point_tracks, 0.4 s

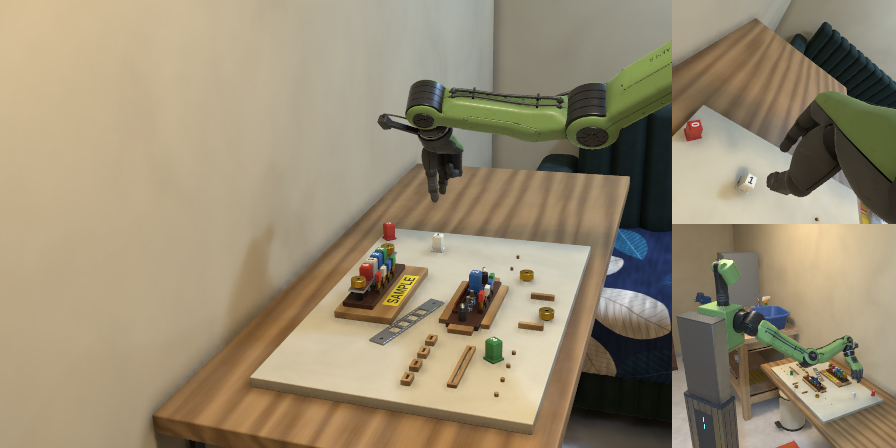R 200 -64 1695, 6 94 34, 42 -33 84, 17, tips 15 24 125, 15 69 126, 6 44 74, -10 40 66. Base. Camera 1491, -5 -94 -34
0: (436.8, 129.9, 1.654)
1: (434.8, 192.8, 1.679)
2: (440.9, 187.1, 1.711)
3: (0.015, 0.024, 0.125)
4: (0.015, 0.069, 0.126)
5: (0.006, 0.044, 0.074)
6: (-0.010, 0.040, 0.066)
base: (0.000, 0.000, 0.000)

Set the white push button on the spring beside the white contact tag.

0: (437.0, 150.3, 1.667)
1: (435.2, 212.4, 1.692)
2: (441.3, 206.3, 1.724)
5: (0.006, 0.043, 0.074)
6: (-0.010, 0.040, 0.065)
